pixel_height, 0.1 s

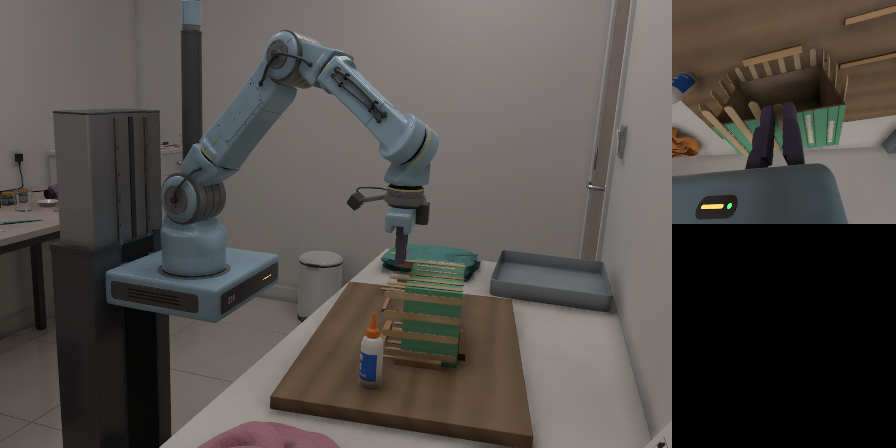R 125 280 1038, 0 100 0, 23 0 97, 10. Base. Camera 451, 1 22 98, 100 -4 0

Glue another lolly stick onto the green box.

R400257166500500500490 B500500500
